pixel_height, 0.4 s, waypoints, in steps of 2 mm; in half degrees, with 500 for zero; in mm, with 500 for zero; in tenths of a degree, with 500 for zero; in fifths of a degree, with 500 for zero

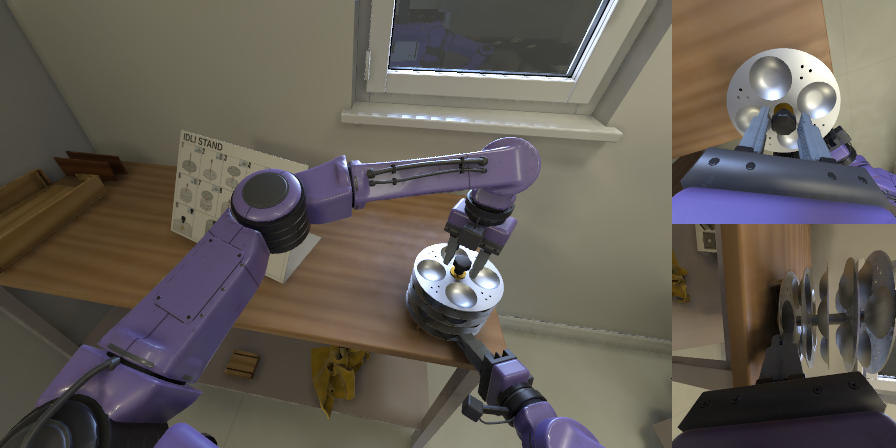R 265 560 277, -22 32 92, -7 -95 31, 4. L 244 419 362, 0 100 0, 75 0 -66, 41. Base. Head 27 41. Camera 1412, 0 66 75, 100 0 0

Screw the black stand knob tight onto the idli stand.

R466340425499500500496 L462262496500378500500 B500500500
